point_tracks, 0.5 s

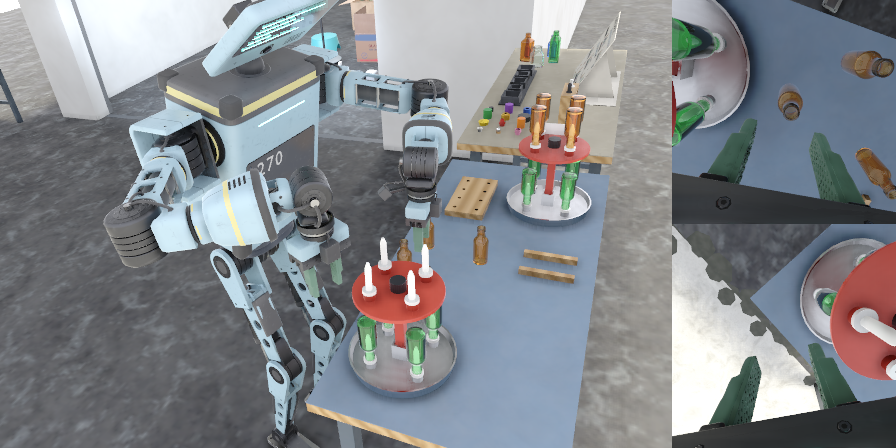R -20 116 1098, 12 84 54, 78 -41 47, 46. L 206 38 1356, 10 84 54, 35 -54 77, 51. Base. Camera 995, -11 -83 -54
0: (316.2, 231.8, 1.034)
1: (311.1, 290.7, 1.083)
2: (337.7, 275.1, 1.114)
10: (420.2, 195.7, 1.291)
11: (424.3, 230.8, 1.383)
12: (417.3, 247.1, 1.329)
base: (0.000, 0.000, 0.000)

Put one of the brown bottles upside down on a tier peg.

0: (316.1, 231.8, 1.034)
1: (311.0, 290.7, 1.083)
2: (337.7, 275.2, 1.114)
10: (421.9, 216.7, 1.327)
11: (428.6, 249.9, 1.416)
12: (417.1, 265.8, 1.367)
